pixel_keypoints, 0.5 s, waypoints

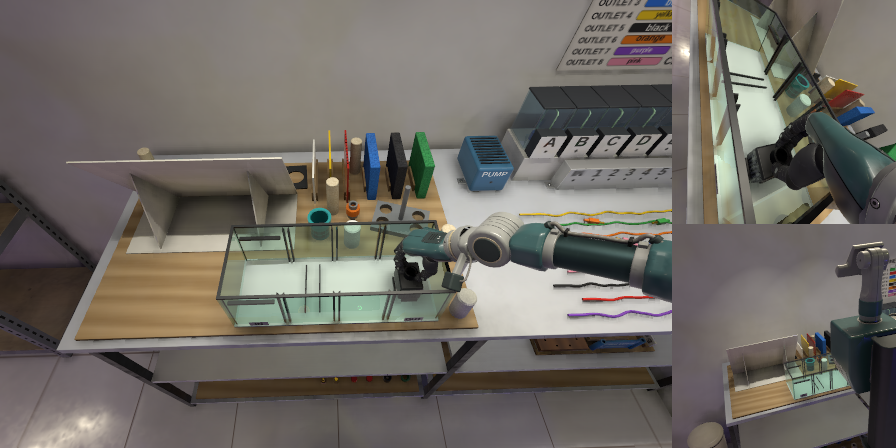R 163 102 718, -4 63 77, -77 -52 38, 20, tips 15 28 124, 24 64 125, 6 63 125, -10 43 56, -22 42 51. Base. Head 0 52. Camera 707, 0 -62 -79

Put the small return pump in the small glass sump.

R587519500585580496563558504t500491500i500509500m500509500r500499504l501498502 B500500500
